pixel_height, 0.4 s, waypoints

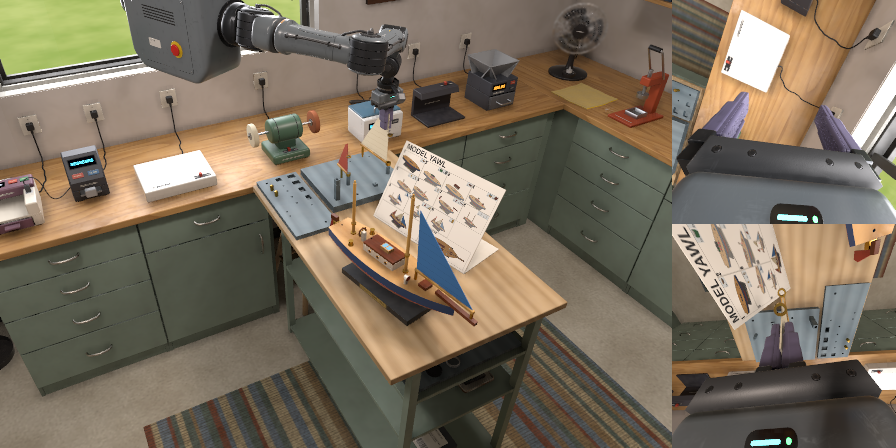R 167 861 1668, 1 100 0, -83 1 -55, 5. L -629 778 2137, -24 94 -25, -66 3 75, 94. Base. Camera 1237, 0 61 79, 100 0 0

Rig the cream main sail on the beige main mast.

R392127436499494501495 L172047459500500500500 B500500500
